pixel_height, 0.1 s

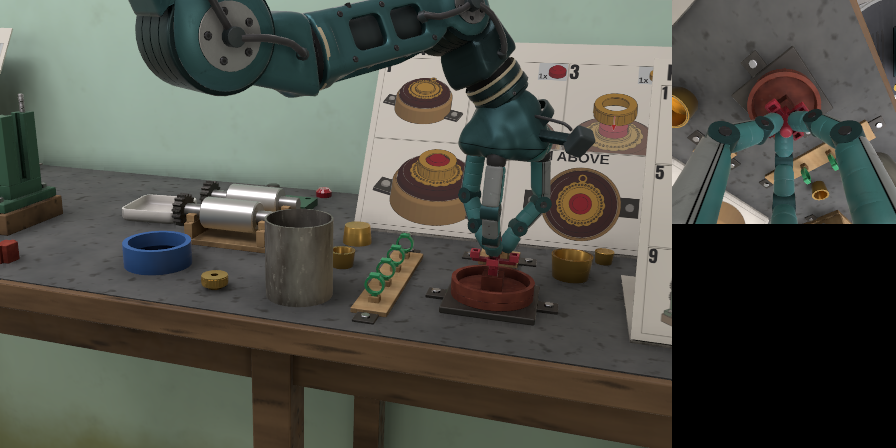R 179 243 749, -2 100 -3, -100 -2 -10, 7, tips 0 -10 153, 12 7 152, -10 6 152. Base. Camera 317, 0 29 96, 100 -1 0

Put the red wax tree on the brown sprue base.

R496238073500500500493t500509496i489493494m509495495 B500500500
